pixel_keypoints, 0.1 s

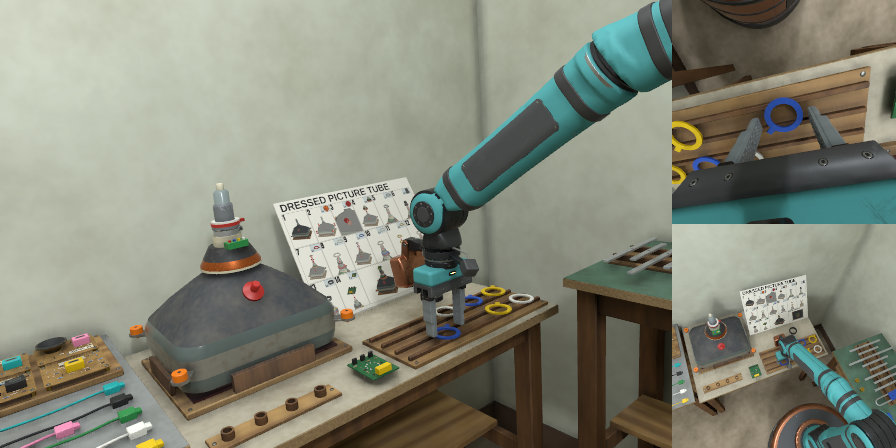R 210 192 975, 10 97 20, -81 20 -55, 65. Camera 433, -10 -97 -20

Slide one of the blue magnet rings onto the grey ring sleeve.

R604564502622642502592663502
